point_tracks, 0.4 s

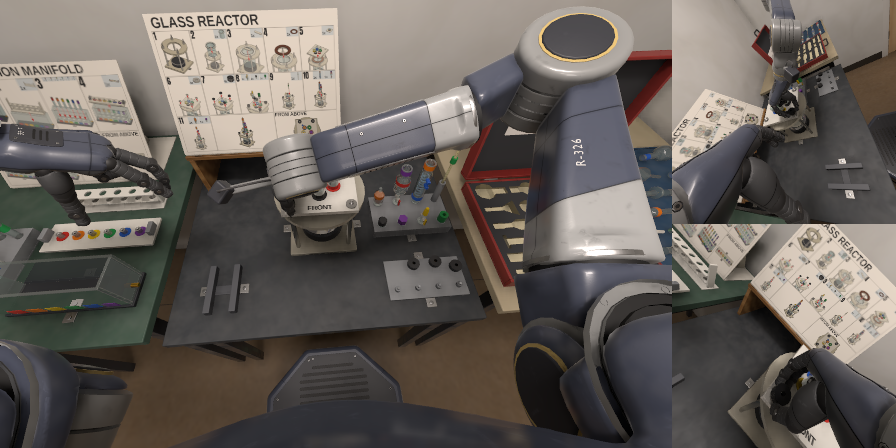R -102 -44 550, 0 53 85, -34 -80 50, 23, tips 15 26 124, 24 64 125, 6 64 125, -10 40 66, -21 39 60. L -322 -32 397, 0 54 84, -86 43 -27, 96, tips 15 11 123, 24 -105 124, 6 -105 125, -10 -40 66, -22 -39 59. Base. Camera 612, 0 -54 -84
0: (275.8, 159.9, 0.449)
1: (289.2, 209.8, 0.539)
2: (284.2, 194.3, 0.561)
3: (0.015, 0.026, 0.124)
4: (0.024, 0.064, 0.125)
5: (0.006, 0.064, 0.125)
6: (-0.010, 0.040, 0.066)
7: (-0.021, 0.039, 0.060)
10: (50.6, 137.7, 0.296)
11: (80.5, 218.0, 0.381)
12: (163.0, 186.7, 0.413)
13: (0.015, 0.011, 0.123)
14: (0.024, -0.105, 0.124)
15: (0.006, -0.105, 0.125)
16: (-0.010, -0.040, 0.066)
17: (-0.022, -0.039, 0.059)
base: (0.000, 0.000, 0.000)

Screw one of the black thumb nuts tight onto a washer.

0: (276.1, 159.7, 0.449)
1: (285.9, 206.7, 0.544)
2: (287.8, 197.2, 0.557)
3: (0.017, 0.054, 0.115)
4: (0.022, 0.052, 0.121)
5: (0.006, 0.050, 0.119)
6: (-0.010, 0.040, 0.061)
7: (-0.020, 0.039, 0.054)
10: (50.4, 137.8, 0.295)
11: (80.3, 218.1, 0.381)
12: (162.9, 186.8, 0.413)
14: (0.024, -0.105, 0.125)
16: (-0.010, -0.040, 0.065)
17: (-0.021, -0.039, 0.059)
